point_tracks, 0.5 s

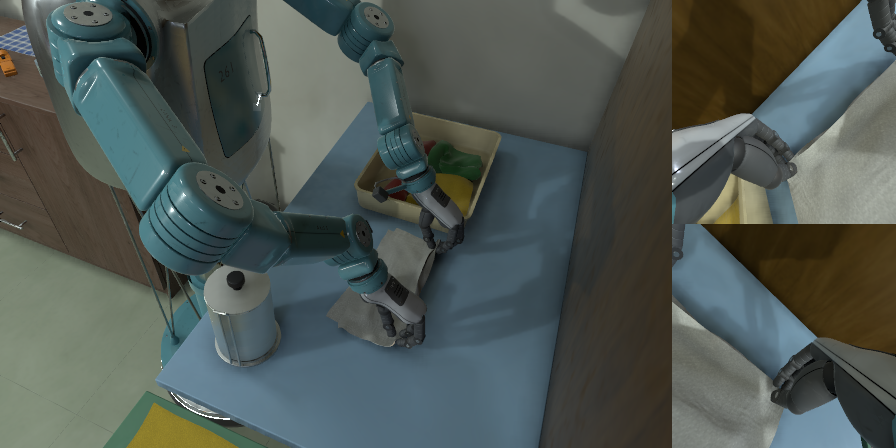R 106 188 894, -3 71 70, 90 33 -29, 4, tips 14 38 124, 21 56 125, 4 58 126. L 200 41 1043, -3 71 71, -89 -33 30, 2, tips 16 -41 123, 21 -58 125, 4 -59 125. Base. Camera 1582, 0 -72 -70
0: (405.5, 288.7, 0.810)
1: (390.1, 328.9, 0.898)
2: (403.2, 334.4, 0.891)
3: (0.014, 0.038, 0.124)
4: (0.021, 0.056, 0.125)
5: (0.004, 0.058, 0.126)
10: (444.8, 199.5, 0.958)
11: (429.1, 241.6, 1.046)
12: (439.6, 245.4, 1.039)
13: (0.016, -0.041, 0.123)
14: (0.021, -0.058, 0.125)
15: (0.004, -0.059, 0.125)
base: (0.000, 0.000, 0.000)

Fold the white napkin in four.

0: (413.9, 288.7, 0.801)
1: (394.0, 328.0, 0.891)
2: (416.8, 337.3, 0.878)
3: (0.015, 0.028, 0.124)
4: (0.021, 0.065, 0.125)
5: (0.004, 0.064, 0.125)
10: (452.7, 199.7, 0.948)
11: (433.3, 241.4, 1.038)
12: (452.8, 248.0, 1.026)
13: (0.016, -0.029, 0.125)
14: (0.021, -0.064, 0.126)
15: (0.004, -0.065, 0.126)
